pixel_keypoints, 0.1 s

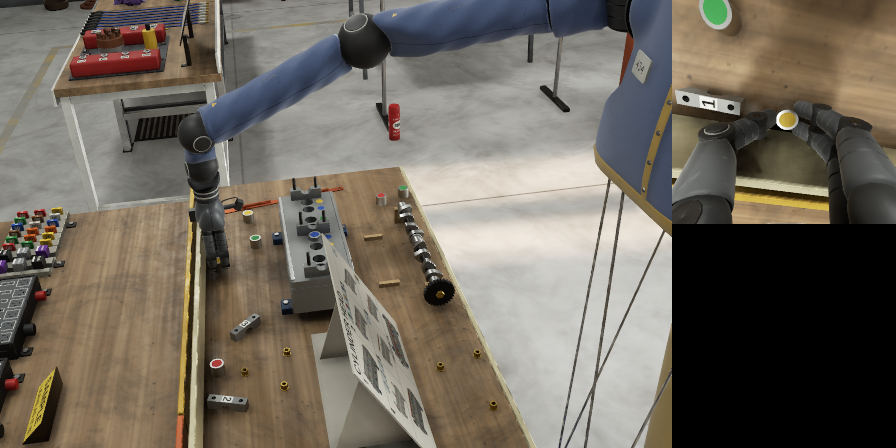R -300 87 1887, 6 85 53, 25 50 -83, 19, tips 0 -20 176, 15 22 178, -15 22 178. Base. Camera 1081, -5 -85 -52

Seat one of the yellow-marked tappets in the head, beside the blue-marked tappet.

R375490500380546496382553503t500516493i500487495m500487495 B500500500
